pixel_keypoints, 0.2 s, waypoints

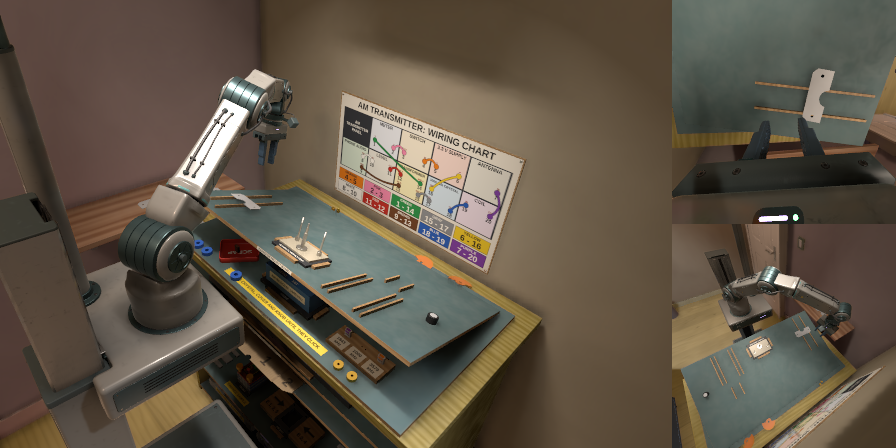R -224 -204 1432, -20 92 35, -52 20 -83, 37. Base. Camera 1700, 7 -83 -56

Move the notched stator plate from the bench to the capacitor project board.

R406348487409401493402407489 B500500500
